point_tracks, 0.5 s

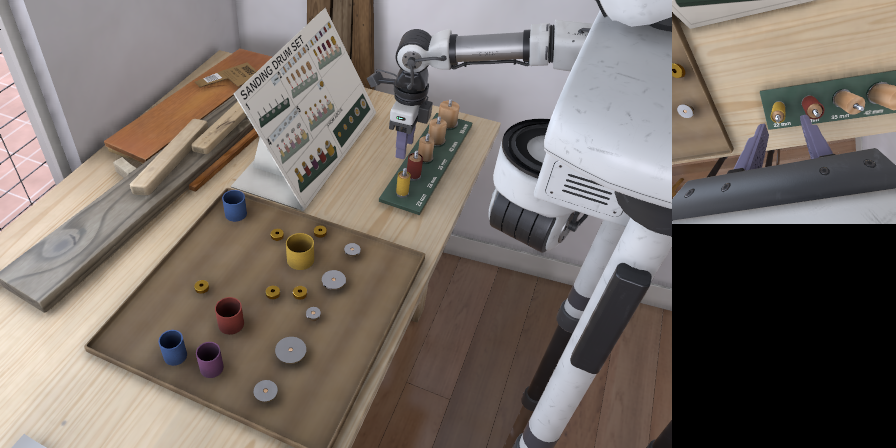R 148 -169 1333, -1 71 70, 38 -65 66, 46. Base. Camera 952, 1 -71 -70
0: (409.0, 96.8, 1.248)
1: (399.2, 153.3, 1.311)
2: (408.4, 135.9, 1.355)
base: (0.000, 0.000, 0.000)

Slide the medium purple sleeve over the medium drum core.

0: (365.3, 121.6, 1.147)
1: (356.2, 183.1, 1.206)
2: (369.1, 160.8, 1.255)
